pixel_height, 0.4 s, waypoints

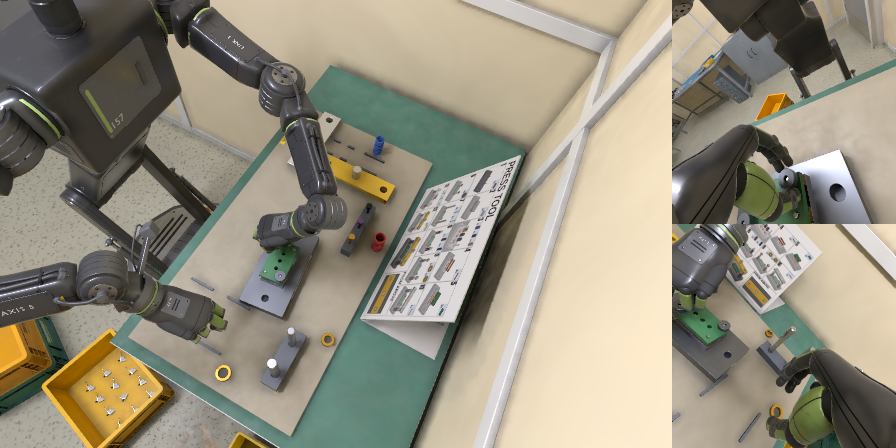R -205 806 211, -1 100 0, 98 1 -21, 37, tips 15 20 125, 24 73 126, 6 72 125, -10 40 66, -21 39 60. L -77 885 417, -1 100 0, 99 1 -13, 26, tips 15 -25 124, 23 -66 125, 6 -66 125, -10 -43 56, -22 -42 51. Base. Camera 972, 6 88 46, 100 -7 0

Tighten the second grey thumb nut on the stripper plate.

R201317165500500500500t500499500i500501500m500500500r500500500l500500500 L278240087500496499511t500504500i500494500m500494500r500502506l500502505
